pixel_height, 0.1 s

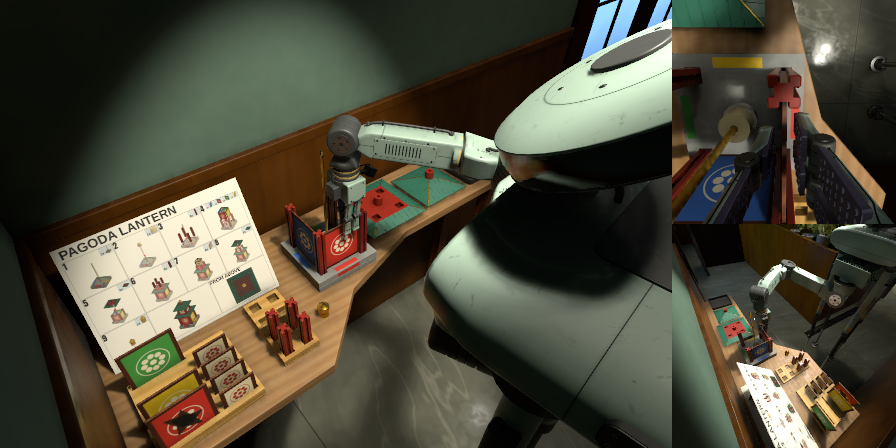R 1 734 847, 0 100 0, 59 0 -81, 17. Base. Camera 889, -2 66 75, 100 4 0

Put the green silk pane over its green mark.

R346218170500500500500 B500500500
